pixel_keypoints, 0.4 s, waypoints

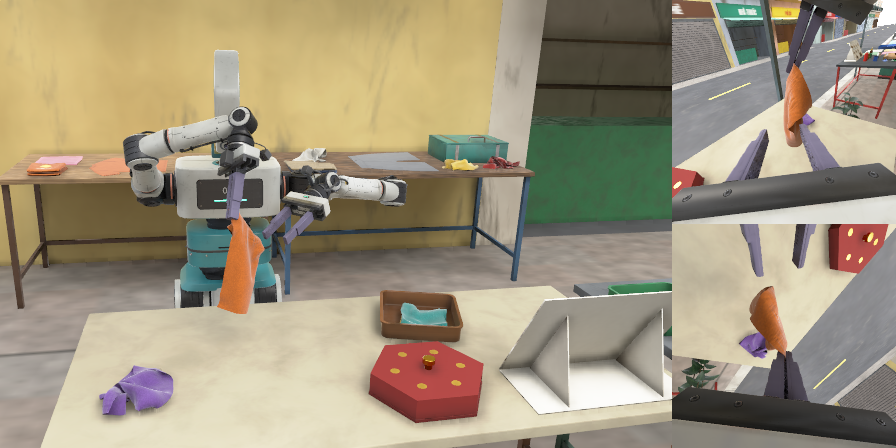R -255 -22 1497, -6 95 -32, 63 -22 -75, 2. L -155 31 1607, -51 58 -64, -84 -19 50, 58. Base. Camera 1606, 4 -95 -30

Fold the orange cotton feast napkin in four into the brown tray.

R401418500395486498397484502 L466477501429511503455521500 B500500500
